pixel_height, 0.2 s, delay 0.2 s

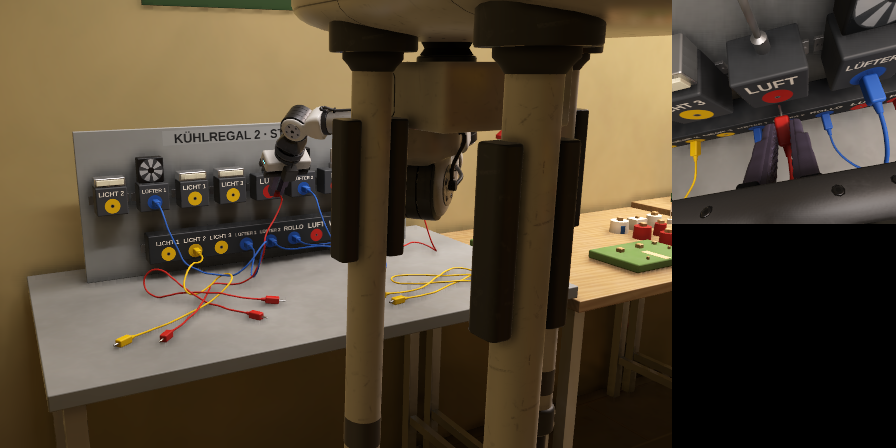R -149 304 1609, -29 78 55, 89 1 46, 14. Base. Camera 508, 0 24 97, 100 0 0

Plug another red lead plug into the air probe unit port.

R274189204501500500486 B500500500
